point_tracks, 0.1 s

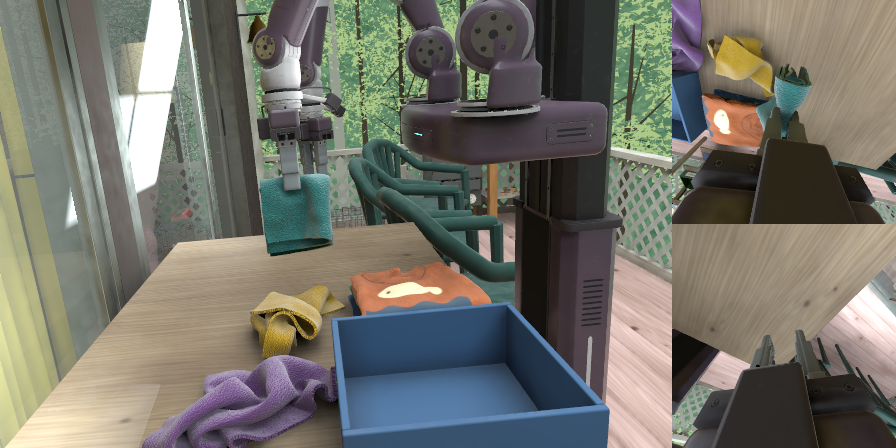R -49 -126 1225, 9 96 25, -75 -10 65, 32. L -77 -72 901, 10 98 17, -7 -16 98, 12. Base. Camera 373, -8 -96 -26
0: (309.0, 118.5, 1.194)
1: (322.4, 170.3, 1.208)
2: (306.3, 169.5, 1.242)
10: (282.8, 111.5, 0.881)
11: (291.0, 180.9, 0.917)
12: (290.7, 182.4, 0.885)
base: (0.000, 0.000, 0.000)

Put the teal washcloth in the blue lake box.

0: (308.9, 118.5, 1.195)
1: (322.3, 170.3, 1.208)
2: (306.2, 169.6, 1.242)
10: (282.8, 111.5, 0.881)
11: (290.9, 180.9, 0.914)
12: (290.7, 182.2, 0.888)
